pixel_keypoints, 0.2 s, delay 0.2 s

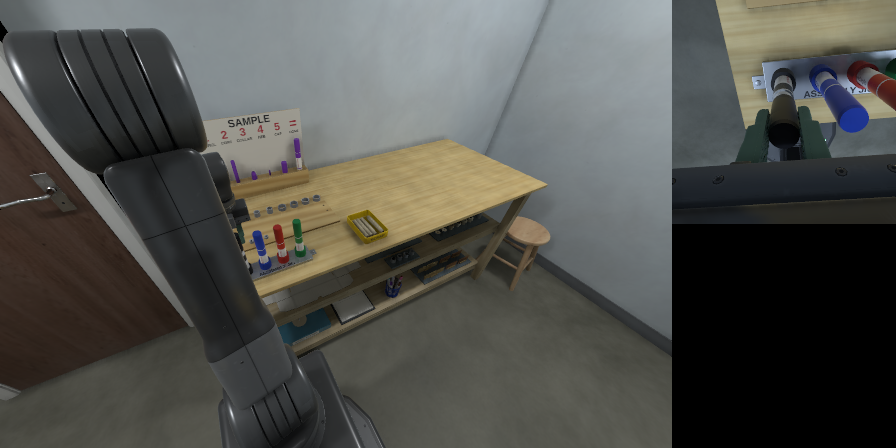R -291 48 706, 0 76 65, 90 -28 33, 26. Base. Camera 1471, 0 -76 -65

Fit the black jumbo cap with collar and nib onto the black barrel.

R390485525398534528406531516 B500500500
